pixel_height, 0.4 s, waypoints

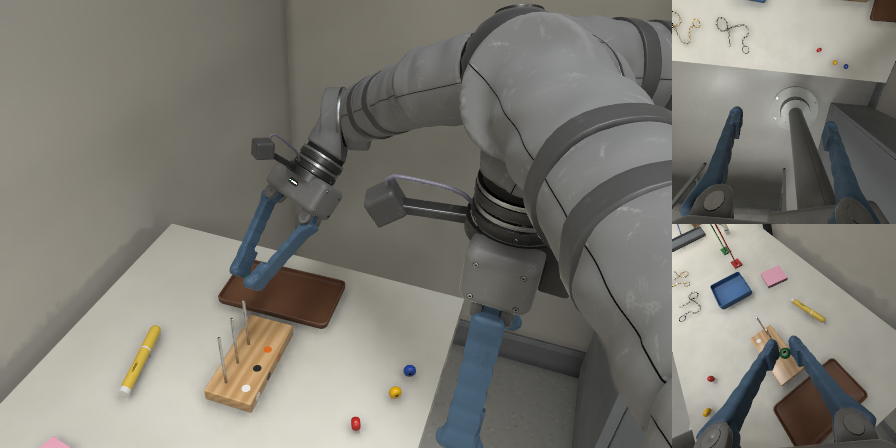R -117 587 638, -54 70 -46, -66 0 75, 17. L 124 418 337, 0 100 0, 42 0 91, 124. Camera 724, 0 62 79, 100 0 0

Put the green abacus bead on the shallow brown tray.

R274267077500500500493 L482370305
